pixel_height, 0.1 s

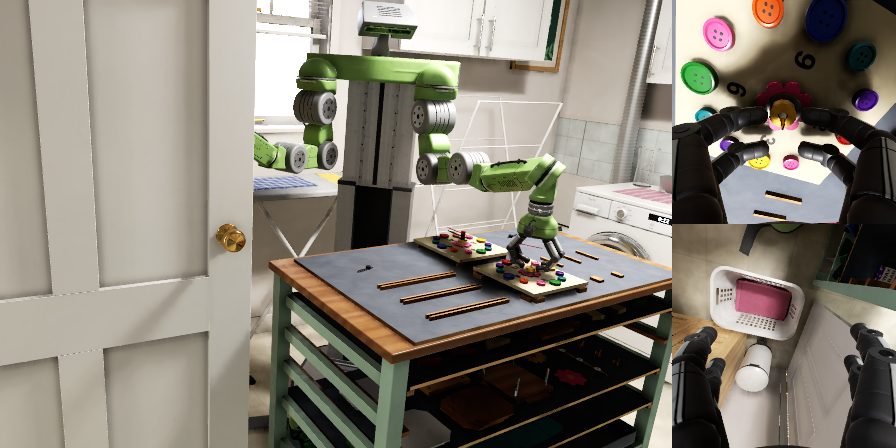R -296 441 1591, 0 100 0, 72 0 -69, 126, tips 18 -74 147, 18 74 147, -18 74 147, -18 -74 147. L 536 477 1372, 4 100 6, -79 0 61, 28, tips 19 22 131, 18 -22 130, -18 -22 130, -18 22 130. Base. Camera 522, 2 27 96, 100 -6 0

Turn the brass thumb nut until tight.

R224213080500500500500t500500500i500500500m500500500r500500500 L527267044500438500499t500500500i500500500m500500500r500500500 B500500500
